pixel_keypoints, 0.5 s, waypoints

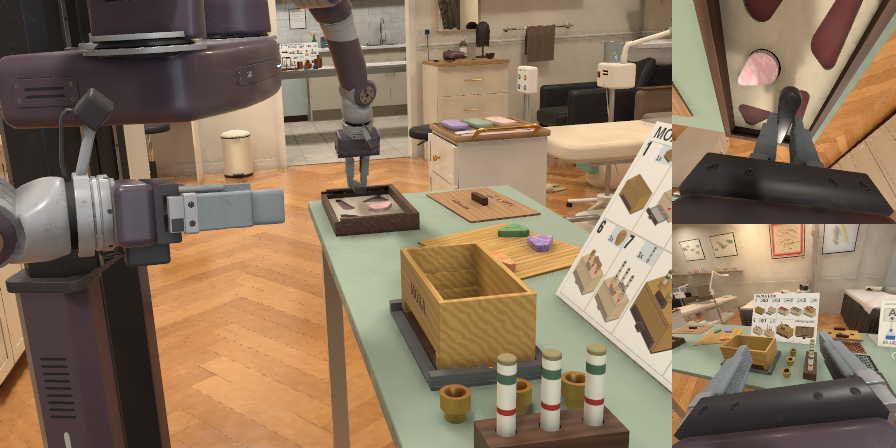R -75 -20 644, 93 -8 37, 38 10 -92, 94. L 48 -103 1662, 1 84 55, -99 9 -13, 21. Base. Camera 430, -5 -96 -27

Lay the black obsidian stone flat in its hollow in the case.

R279481500 L509373515502440516510439516 B500500500
